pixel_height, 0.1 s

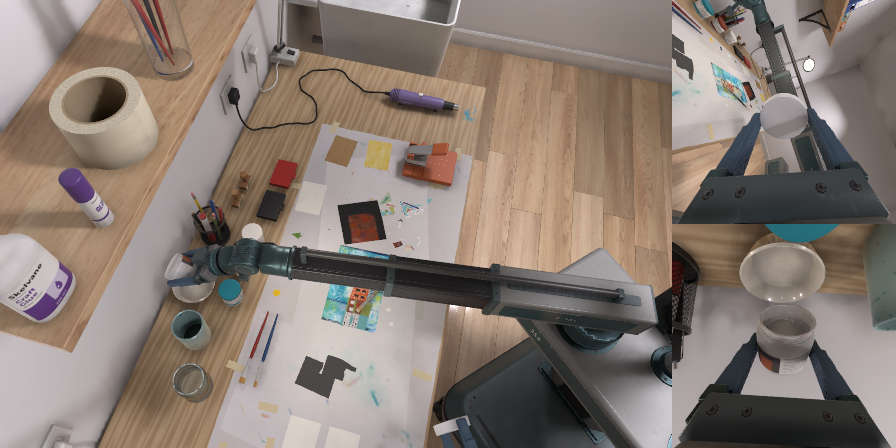R -381 1141 495, -81 57 11, -20 -9 -98, 66. L 229 1004 111, -26 0 97, 25 -97 7, 66. Camera 1252, 1 88 48, 100 -1 0

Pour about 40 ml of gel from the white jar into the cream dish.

R177267118496503505490 L452428248500500500490
